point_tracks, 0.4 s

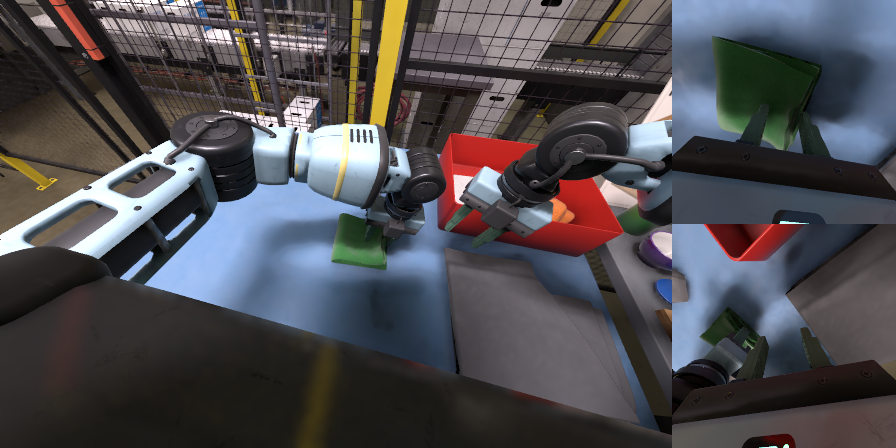R 248 17 432, -17 54 82, 80 56 -21, 46. L 103 35 544, -18 55 81, 97 21 7, 42. Base. Head 14 54. Camera 499, 0 -58 -81
0: (515.5, 190.7, 0.333)
1: (448.2, 222.1, 0.439)
2: (479.6, 241.7, 0.425)
10: (397.6, 207.2, 0.446)
11: (389.8, 240.1, 0.546)
12: (365.2, 234.7, 0.541)
base: (0.000, 0.000, 0.000)
head: (0.251, 0.951)

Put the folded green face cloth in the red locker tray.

0: (515.6, 190.6, 0.333)
1: (448.2, 222.1, 0.439)
2: (479.7, 241.7, 0.425)
10: (403.4, 199.1, 0.425)
11: (394.2, 234.8, 0.525)
12: (368.6, 229.2, 0.521)
